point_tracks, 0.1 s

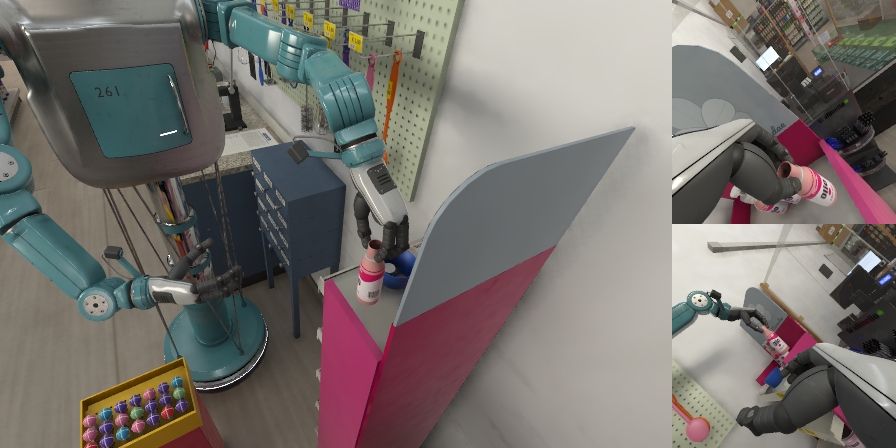R -226 78 674, 68 -49 55, 73 42 -53, 69, tips 42 4 122, 21 88 126, 4 88 126. L 62 38 532, -3 75 66, -63 -53 58, 16, tips 16 -30 124, 21 -62 125, 4 -60 126. Camera 581, 5 -75 -66
0: (165.5, 298.2, 0.608)
1: (210.7, 251.3, 0.698)
2: (235.3, 272.8, 0.650)
3: (0.042, 0.004, 0.122)
4: (0.021, 0.088, 0.126)
5: (0.004, 0.088, 0.126)
10: (383.5, 184.3, 0.453)
11: (366.4, 240.7, 0.542)
12: (382.1, 253.5, 0.522)
13: (0.016, -0.030, 0.124)
14: (0.021, -0.062, 0.125)
15: (0.004, -0.060, 0.126)

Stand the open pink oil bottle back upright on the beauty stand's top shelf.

0: (165.3, 298.1, 0.608)
1: (210.5, 251.2, 0.698)
2: (235.1, 272.7, 0.650)
4: (0.021, 0.087, 0.125)
10: (379.6, 203.6, 0.476)
11: (368.0, 258.1, 0.560)
12: (376.8, 265.4, 0.548)
13: (0.016, -0.044, 0.120)
14: (0.021, -0.054, 0.123)
15: (0.005, -0.054, 0.123)
